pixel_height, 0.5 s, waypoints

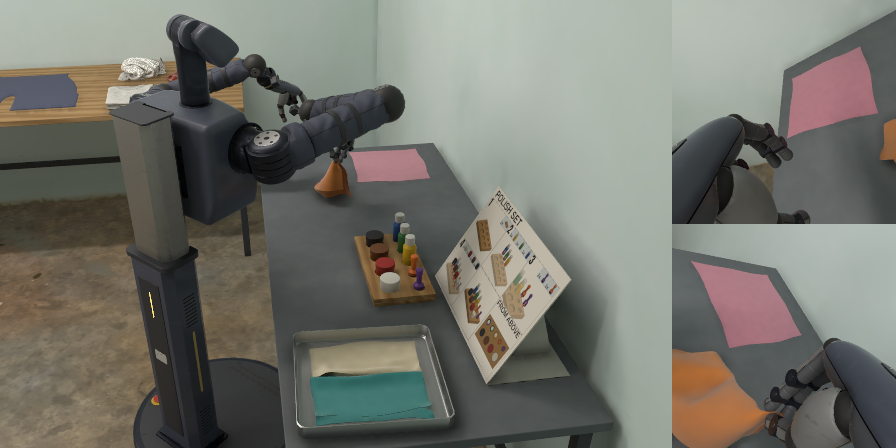R 0 905 1960, 7 100 5, 72 -9 69, 0, tips 17 33 124, 24 45 124, 6 43 124, -10 43 56, -22 42 51. L -150 845 2161, 7 100 5, -86 9 -50, 50, tips 15 -14 124, 24 -79 126, 7 -80 125, -10 -40 66, -22 -39 60. Base. Camera 1070, -1 50 86, 100 1 0

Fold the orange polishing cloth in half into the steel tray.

R350165151t500517494i496493497m499494497r500500500l500500500 L303122213500501500501t500500500i500500500m500500500r500499499l500500500 B500500500
